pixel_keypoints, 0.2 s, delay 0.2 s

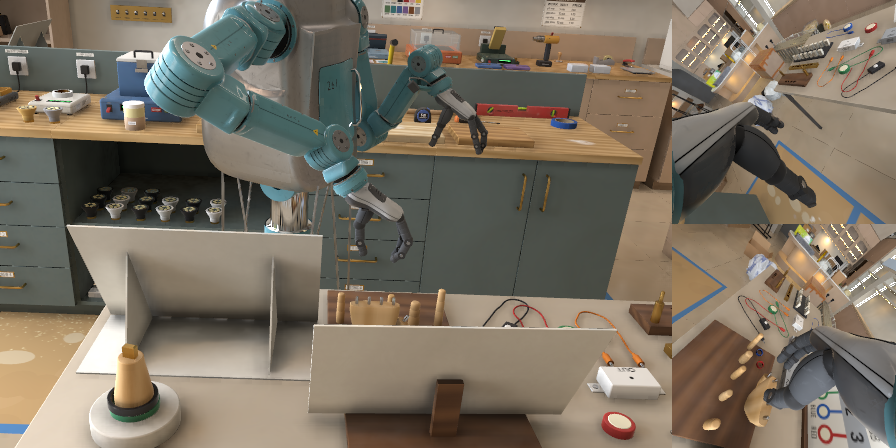R 81 52 1159, -5 92 39, 98 12 -15, 44, tips 15 17 124, 24 76 125, 6 76 125. L 298 -195 1535, -5 92 39, -92 -19 33, 96, tips 15 12 123, 21 -106 124, 4 -106 125. Base. Camera 686, 5 -92 -39

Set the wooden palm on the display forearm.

R546458492524541501558555484t500500500i500500500m500500500
